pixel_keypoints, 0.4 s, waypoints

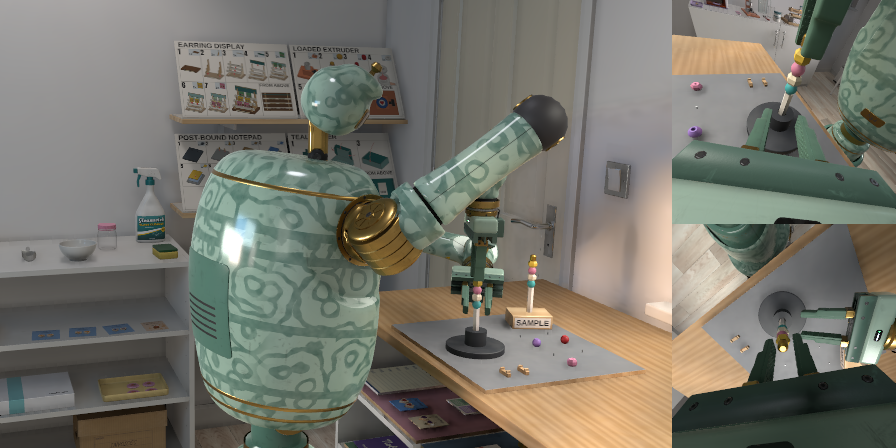R 285 99 1749, -3 98 19, -2 -19 98, 25. L 293 174 1809, -15 51 -85, -99 -7 13, 34. Base. Camera 590, 3 -98 -19

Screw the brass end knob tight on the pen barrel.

R643484499648576502631568496 L640581493 B500501500
